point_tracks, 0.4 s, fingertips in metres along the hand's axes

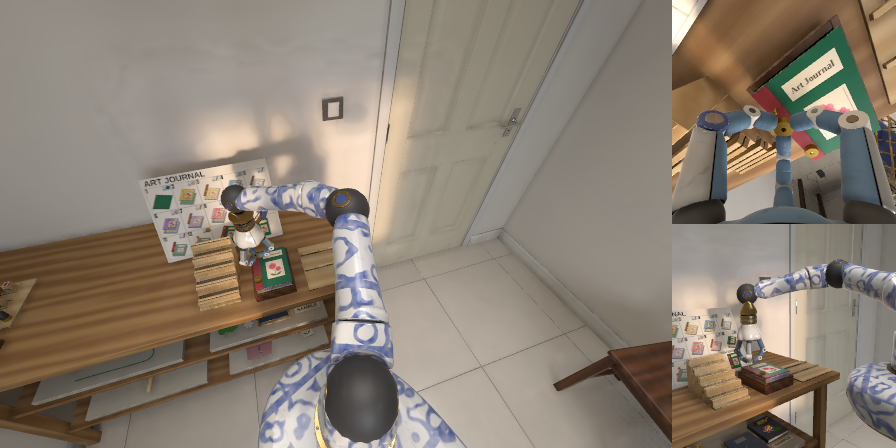R -266 111 890, 1 71 70, 65 52 -55, 16, tips 0 -17 132, 14 8 131, -14 7 132. Base. Camera 1602, 0 -71 -70
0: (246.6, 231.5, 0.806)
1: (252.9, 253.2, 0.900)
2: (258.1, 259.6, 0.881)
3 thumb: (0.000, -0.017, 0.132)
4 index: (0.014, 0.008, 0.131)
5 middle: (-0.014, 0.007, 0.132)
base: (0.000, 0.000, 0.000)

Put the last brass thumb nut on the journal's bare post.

0: (243.3, 231.1, 0.806)
1: (250.3, 254.1, 0.896)
2: (254.1, 257.4, 0.886)
3 thumb: (0.000, -0.013, 0.130)
4 index: (0.008, 0.005, 0.128)
5 middle: (-0.008, 0.004, 0.128)
